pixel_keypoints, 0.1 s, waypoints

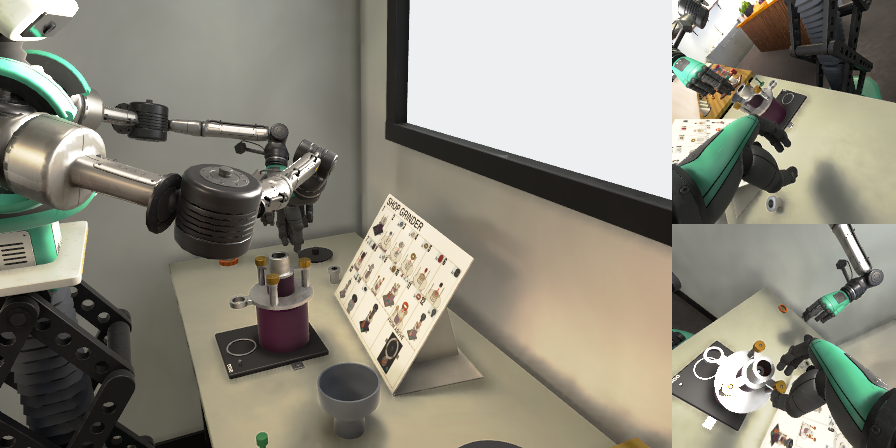R -89 39 1074, 3 94 35, -42 -30 85, 31, tips 15 24 124, 24 70 126, 7 70 125, -10 41 66, -21 39 60. L -174 -16 1366, 2 94 34, 7 -34 94, 30, tips 15 -24 124, 23 -69 125, 6 -69 125, -10 -40 66, -21 -39 59. Base. Camera 651, -2 -94 -35

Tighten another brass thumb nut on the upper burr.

R449444490460535491444522490t500501500i500499500m500499500r500500500l500501500 L431424500435484502432495497t500501499i501500501m500500500r500500499l500500500 B500500500
